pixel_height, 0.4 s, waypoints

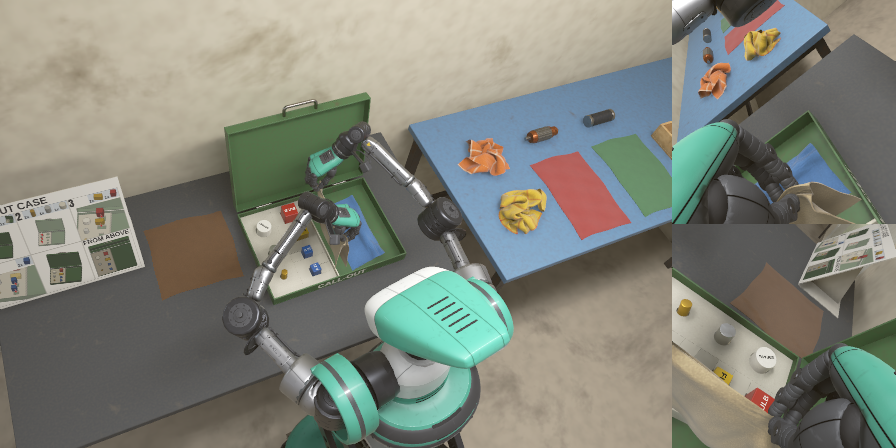R 119 1439 1067, -1 100 1, -93 0 -37, 0, tips 16 44 122, 21 57 125, 4 54 125, -12 51 122, -28 53 110. L 192 1435 886, 1 100 -1, -92 1 -40, 0, tips 16 -44 122, 21 -58 125, 4 -57 124, -13 -53 122, -28 -55 109. Base. Camera 1637, 10 83 54, 99 -12 0

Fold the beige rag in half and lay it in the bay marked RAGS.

R320184167499501500500t500509497i500492497m500498499r500501500l500500500 L346234174501496501500t501492497i500508497m499502499r500500500l500500500 B500500500
